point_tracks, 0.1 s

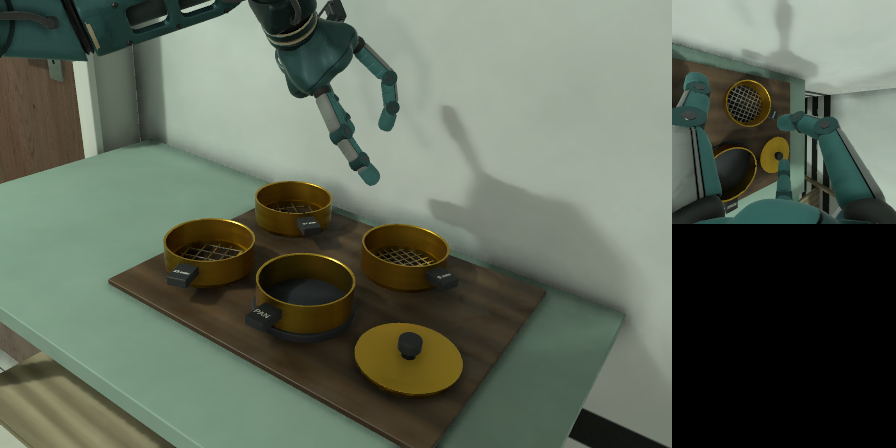R 59 -119 732, 70 59 41, 45 8 -89, 105, tips 0 -96 148, 0 0 145, -75 43 152. Base. Camera 442, 7 -89 -46
0: (313.2, 52.5, 0.683)
1: (359.2, 126.6, 0.787)
2: (414.2, 119.8, 0.676)
3: (0.000, -0.096, 0.148)
4: (0.000, 0.000, 0.145)
5: (-0.075, 0.043, 0.152)
base: (0.000, 0.000, 0.000)

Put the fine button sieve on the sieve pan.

0: (312.1, 76.7, 0.696)
1: (357.5, 146.5, 0.800)
2: (411.2, 143.1, 0.689)
